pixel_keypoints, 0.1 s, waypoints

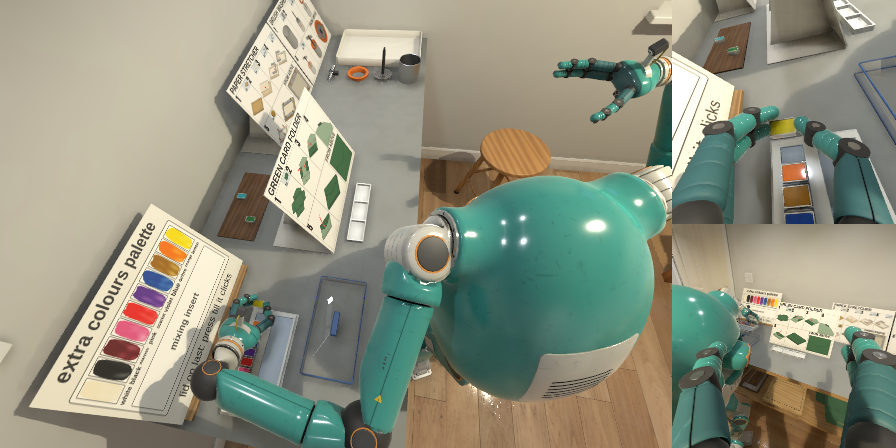R 530 -287 685, -97 23 6, -18 -88 43, 126, tips 0 -75 146, 12 74 147, -12 74 147. L -201 206 812, 16 -38 91, 95 32 -3, 20, tips 0 19 145, 12 -13 145, -12 -22 147. Base. Camera 847, -7 -53 -84

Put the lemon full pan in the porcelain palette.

R797281501759339500724268500 L401683504427635504418630503t500494498i500499500m500510497 B500499500
